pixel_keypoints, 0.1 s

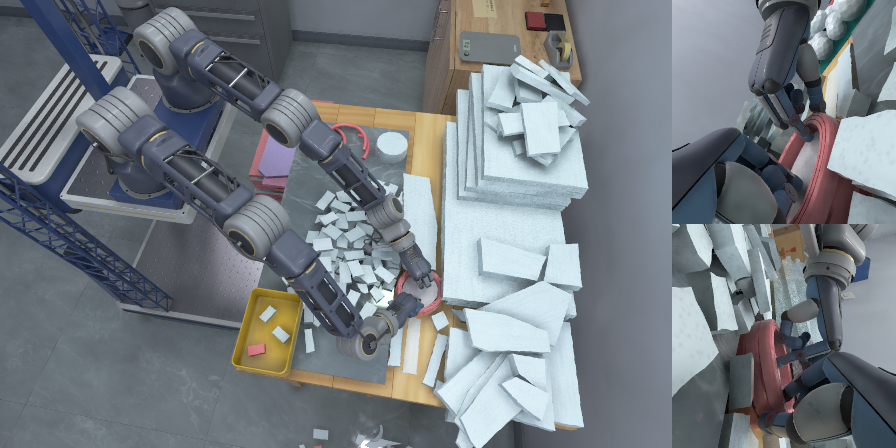R 196 217 955, 58 34 74, 46 -89 5, 2, tips 12 30 105, 13 53 107, 5 37 63, -9 33 55. L 221 159 983, 38 67 63, -36 -53 77, 0, tips 18 -37 68, 14 -40 105, 5 -37 62, -8 -34 55. Camera 972, -2 -49 -87

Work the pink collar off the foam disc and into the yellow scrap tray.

R554612504574630504577623504t500508499i501489498m500500500r500500500 L572547500t500500500i499499500m500500500r500500500
